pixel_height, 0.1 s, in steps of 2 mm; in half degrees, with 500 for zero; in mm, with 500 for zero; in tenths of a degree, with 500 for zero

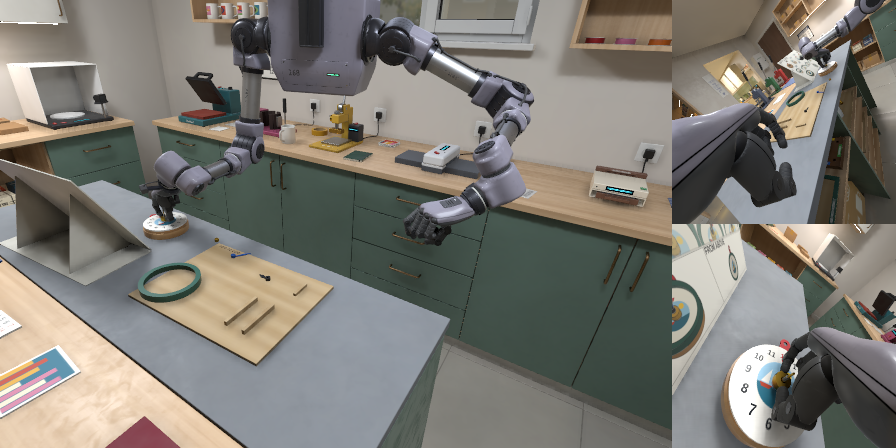R -526 534 1052, 0 100 0, -66 0 75, 10, tips 15 29 108, 22 62 110, 5 45 63, -12 43 56, -28 40 50. L 204 430 752, -34 94 -3, 94 34 10, 10, tips 15 -29 108, 22 -64 109, 5 -44 74, -11 -40 66, -27 -38 59. Base. Camera 1453, 1 46 89, 100 -2 0

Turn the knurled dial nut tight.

R165218459500493500490t499500500i500499500m500500500r500500500l500500500 L418241511500500500501t500500500i500501500m500500500r500501500l500500500 B500500500
